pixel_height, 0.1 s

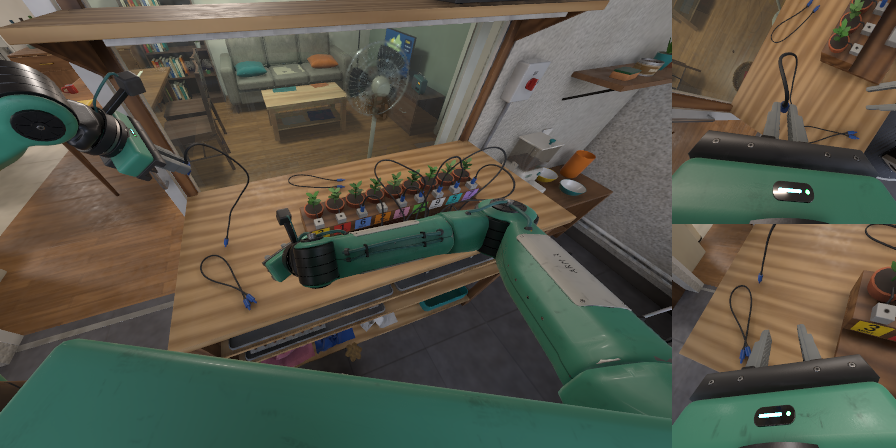R -147 477 314, -55 66 52, 69 1 72, 39. L -328 276 403, 21 79 57, 61 34 -71, 11. Base. Head 6 49. Camera 603, 0 76 65, 100 0 0

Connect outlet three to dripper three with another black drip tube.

R276252127 L167154365515519517489 E500500
